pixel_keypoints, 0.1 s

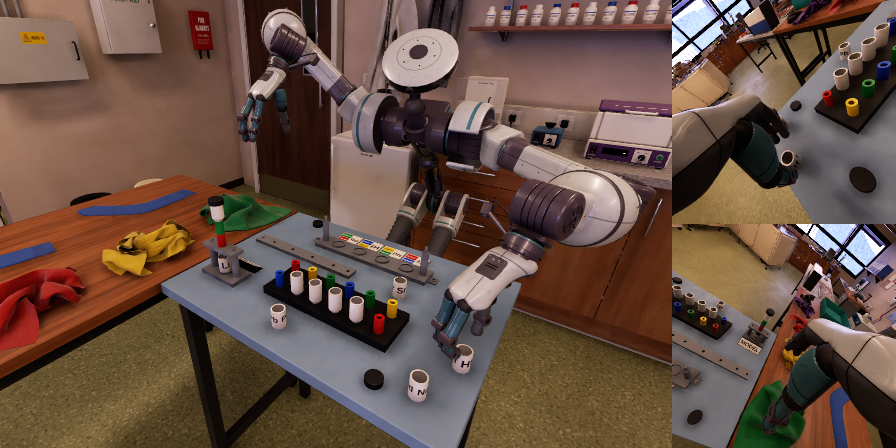R -190 -264 1027, -1 90 44, -59 35 -73, 119, tips 21 -14 152, 30 130 154, 6 130 155. L 223 195 630, -1 89 45, 83 -24 50, 54, tips 22 -21 153, 33 -95 154, 9 -95 154. Camera 1374, 1 -90 -45

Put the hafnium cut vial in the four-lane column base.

R430294500 L640583499641654500611680498t500500500i500500500m500500500
